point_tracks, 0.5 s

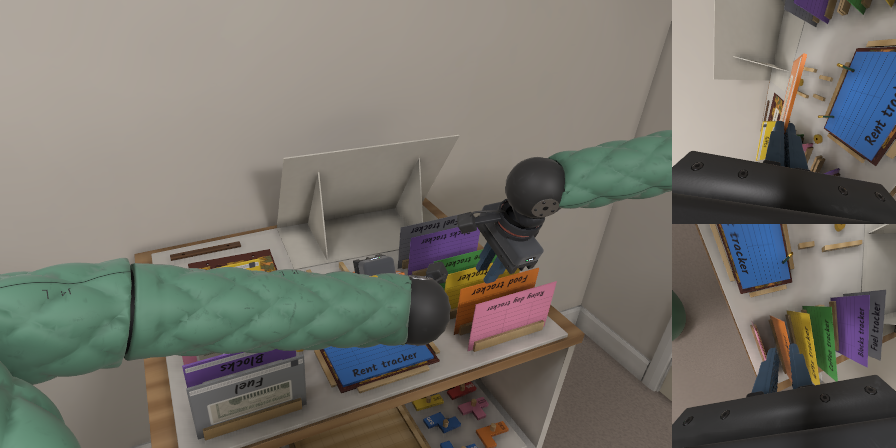R 267 82 884, -12 65 75, -35 -73 58, 16. L 32 103 827, -32 -2 95, 18 98 9, 3. Base. Camera 702, -1 -86 -52
0: (512.6, 225.8, 0.794)
1: (491.8, 277.9, 0.874)
2: (481.0, 261.7, 0.895)
10: (384.8, 297.0, 0.713)
11: (355.8, 291.8, 0.828)
12: (353.4, 278.4, 0.826)
base: (0.000, 0.000, 0.000)

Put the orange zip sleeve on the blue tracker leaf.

0: (518.5, 200.8, 0.852)
1: (511.6, 263.0, 0.903)
2: (498.9, 251.9, 0.931)
10: (423.9, 372.4, 0.743)
11: (387.4, 333.9, 0.850)
12: (387.3, 324.1, 0.842)
